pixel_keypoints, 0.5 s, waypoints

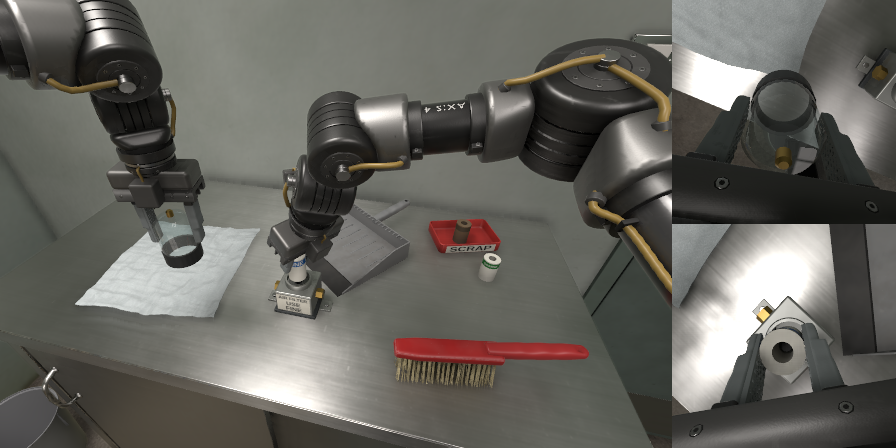R -72 66 590, -27 55 79, 75 -39 53, 31. L -255 15 528, 0 80 59, 100 1 0, 58. Camera 511, 0 -81 -59

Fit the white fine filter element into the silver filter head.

R473515537450576534469559526 L318411509364511507320511507
